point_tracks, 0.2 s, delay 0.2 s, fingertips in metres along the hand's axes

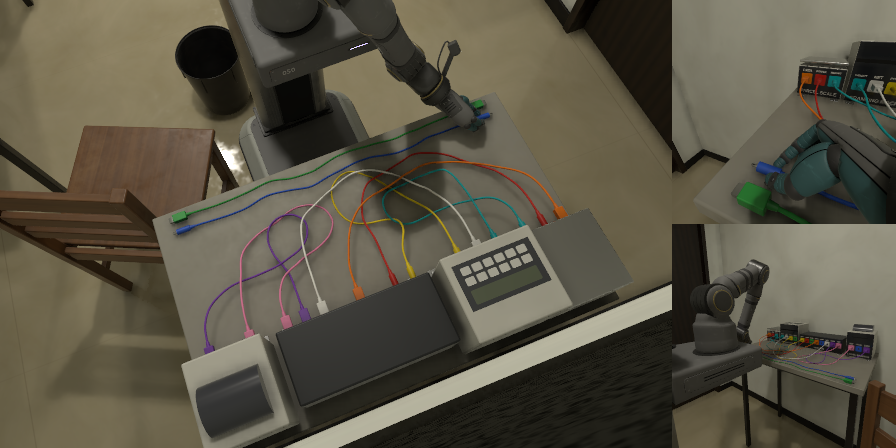R 306 -226 1096, 66 2 75, 36 87 -34, 2, tips 14 28 104, 14 48 105, 6 36 58. Base. Camera 974, -5 -35 -94
0: (450.2, 106.3, 1.006)
1: (475.5, 113.2, 1.100)
2: (480.1, 121.3, 1.092)
3 thumb: (0.014, 0.028, 0.104)
4 index: (0.014, 0.048, 0.105)
5 middle: (0.006, 0.036, 0.058)
base: (0.000, 0.000, 0.000)

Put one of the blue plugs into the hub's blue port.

0: (450.6, 105.7, 1.003)
1: (476.1, 113.0, 1.096)
2: (480.4, 120.5, 1.089)
3 thumb: (0.013, 0.032, 0.103)
4 index: (0.014, 0.043, 0.104)
5 middle: (0.006, 0.037, 0.056)
